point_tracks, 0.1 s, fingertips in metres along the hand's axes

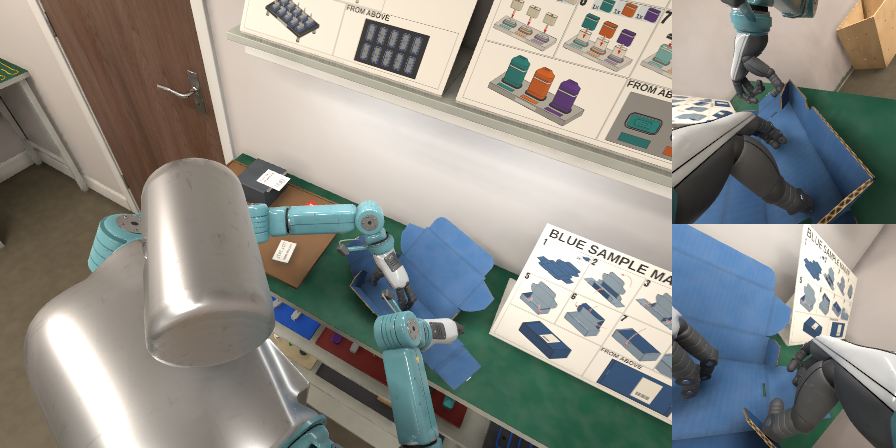R 223 261 944, 3 44 90, 99 -10 2, 29, tips 16 17 107, 16 78 107, 6 43 74. L 134 180 1040, -2 66 75, -68 -55 47, 81, tips 14 3 124, 21 -92 126, 4 -94 125. Base. Camera 1741, 3 -66 -75
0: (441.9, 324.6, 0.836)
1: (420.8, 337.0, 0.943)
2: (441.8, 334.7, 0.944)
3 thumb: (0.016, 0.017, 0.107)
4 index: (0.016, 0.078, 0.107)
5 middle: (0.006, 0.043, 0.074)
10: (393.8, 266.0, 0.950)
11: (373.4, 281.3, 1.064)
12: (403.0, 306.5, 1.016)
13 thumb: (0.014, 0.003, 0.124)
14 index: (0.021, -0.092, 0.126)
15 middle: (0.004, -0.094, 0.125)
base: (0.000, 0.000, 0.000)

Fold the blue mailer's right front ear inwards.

0: (434.8, 324.4, 0.846)
1: (414.5, 336.7, 0.953)
2: (435.8, 334.5, 0.954)
3 thumb: (0.018, 0.015, 0.107)
10: (392.5, 269.1, 0.962)
11: (373.8, 285.5, 1.072)
12: (398.8, 307.2, 1.031)
13 thumb: (0.015, -0.002, 0.125)
14 index: (0.021, -0.093, 0.126)
15 middle: (0.004, -0.093, 0.126)
